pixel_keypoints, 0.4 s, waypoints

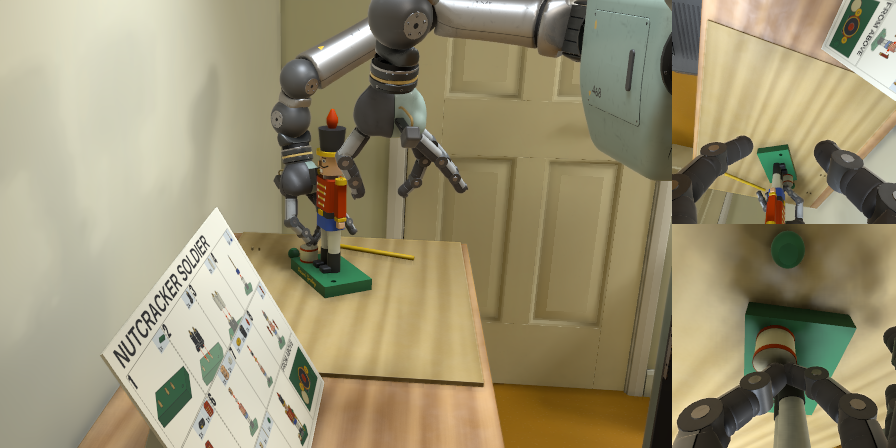R -47 26 1520, 17 98 7, 78 -18 60, 0, tips 0 -6 143, 23 78 145, 0 4 146, -23 84 143. L 62 -50 1053, -6 84 54, -99 3 -16, 45, tips 0 32 145, 23 -102 129, 0 -31 146, -23 -103 129. Base. Camera 590, 2 -95 -32

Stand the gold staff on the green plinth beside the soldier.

R466393495469488494482484497t500488502i500523485m500511501r500516488 L554319500520443500570441500t500500500i500500500m500500500r500500500 B500500500
